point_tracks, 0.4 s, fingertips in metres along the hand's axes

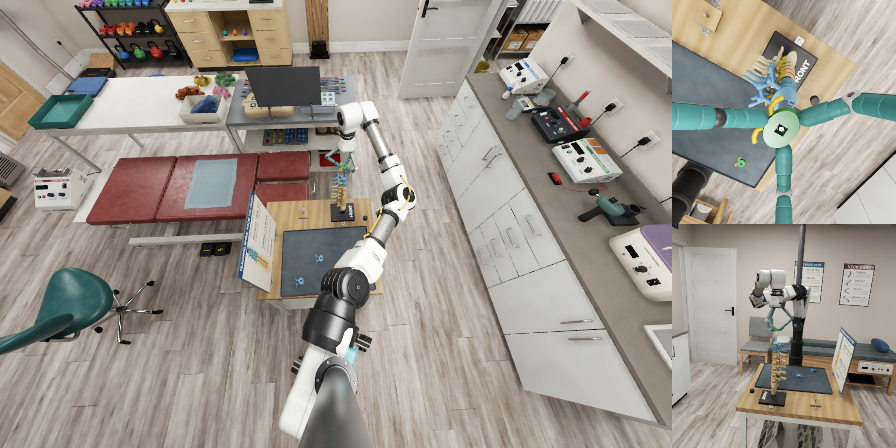R 41 -261 1082, -2 47 88, 100 -5 5, 29, tips 0 -21 167, 18 10 167, -18 10 167. Base. Head -69 61. Camera 2030, 0 -47 -88
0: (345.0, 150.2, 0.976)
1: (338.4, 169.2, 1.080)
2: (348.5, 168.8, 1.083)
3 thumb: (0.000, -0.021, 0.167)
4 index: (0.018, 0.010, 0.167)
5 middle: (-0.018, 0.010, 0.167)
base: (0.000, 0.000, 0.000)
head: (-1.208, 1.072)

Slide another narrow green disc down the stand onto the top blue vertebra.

0: (344.9, 156.4, 1.008)
1: (339.9, 174.2, 1.113)
2: (346.8, 174.0, 1.114)
3 thumb: (0.000, -0.019, 0.166)
4 index: (0.016, 0.009, 0.166)
5 middle: (-0.015, 0.010, 0.166)
